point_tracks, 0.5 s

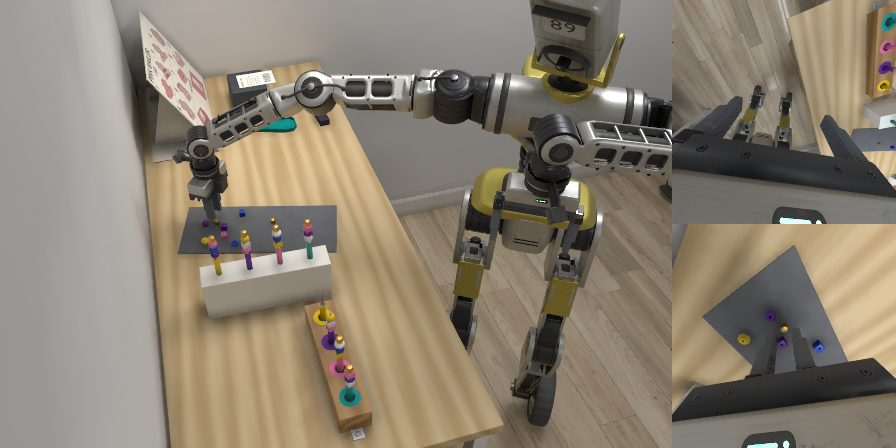R -306 -35 1579, 2 72 69, 33 -65 68, 23. L 333 25 1082, 2 72 69, -96 -18 21, 110. Base. Camera 1113, -2 -72 -69
0: (205.3, 171.6, 1.496)
1: (209.0, 214.4, 1.564)
2: (216.9, 203.6, 1.593)
10: (543.3, 184.0, 0.999)
11: (490.4, 230.6, 1.095)
12: (568.0, 244.4, 1.068)
base: (0.000, 0.000, 0.000)

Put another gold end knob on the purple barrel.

0: (206.8, 178.2, 1.509)
1: (210.4, 220.4, 1.577)
2: (218.2, 209.5, 1.606)
10: (543.2, 184.0, 0.999)
11: (490.4, 230.5, 1.096)
12: (568.0, 244.3, 1.068)
